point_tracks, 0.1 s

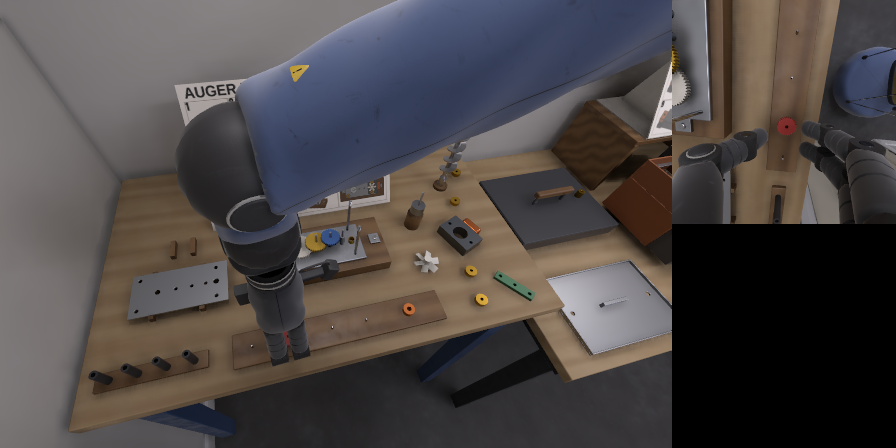R -83 164 517, -4 60 80, 28 77 -57, 41, tips 0 -32 176, 15 31 178, -15 31 178. Base. Camera 588, 4 -60 -80
0: (276.7, 291.5, 0.421)
1: (281.3, 305.8, 0.534)
2: (288.3, 341.2, 0.500)
3: (0.000, -0.032, 0.176)
4: (0.015, 0.031, 0.178)
5: (-0.015, 0.031, 0.178)
base: (0.000, 0.000, 0.000)

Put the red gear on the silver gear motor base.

0: (277.5, 294.1, 0.429)
1: (282.0, 308.5, 0.541)
2: (288.6, 341.7, 0.508)
3: (0.000, -0.029, 0.176)
4: (0.015, 0.029, 0.178)
5: (-0.015, 0.028, 0.178)
